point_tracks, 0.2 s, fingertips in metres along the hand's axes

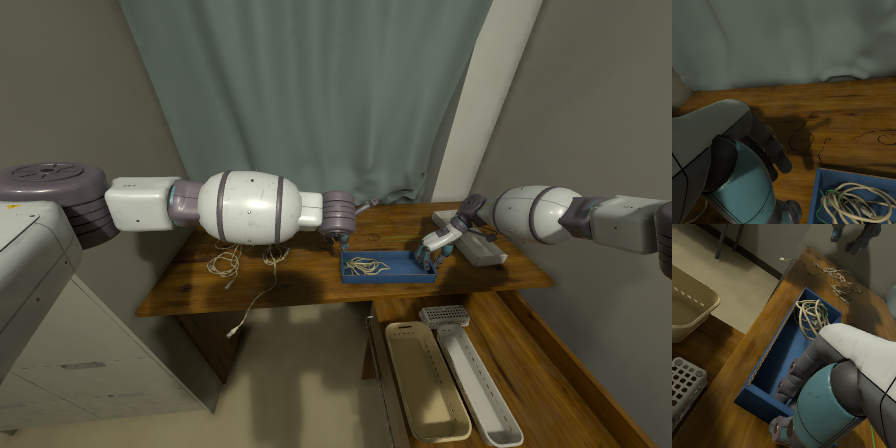R 351 151 838, 1 82 58, -100 3 -3, 11, tips 21 39 153, 29 70 156, 6 70 155. L 9 61 719, 25 68 69, 56 49 -67, 34, tips 21 -31 153, 30 -85 155, 6 -85 154. Base. Head 0 36. Camera 750, 0 -81 -58
0: (437.0, 238.5, 0.768)
1: (432.8, 263.3, 0.838)
2: (424.7, 263.6, 0.837)
3 thumb: (0.021, 0.039, 0.153)
4 index: (0.029, 0.070, 0.156)
5 middle: (0.006, 0.070, 0.155)
10: (327.6, 215.8, 0.635)
11: (342.6, 246.6, 0.701)
12: (333.2, 237.5, 0.737)
13 thumb: (0.021, -0.031, 0.153)
14 index: (0.030, -0.085, 0.155)
15 middle: (0.006, -0.085, 0.154)
base: (0.000, 0.000, 0.000)
head: (-0.001, 0.620)

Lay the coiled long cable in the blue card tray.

0: (437.4, 236.5, 0.763)
1: (434.1, 261.5, 0.833)
2: (424.0, 261.9, 0.832)
3 thumb: (0.021, 0.035, 0.154)
4 index: (0.029, 0.077, 0.155)
5 middle: (0.006, 0.076, 0.155)
10: (315.6, 221.5, 0.615)
11: (332.5, 251.0, 0.686)
12: (321.7, 242.3, 0.718)
14 index: (0.030, -0.085, 0.154)
head: (-0.001, 0.617)
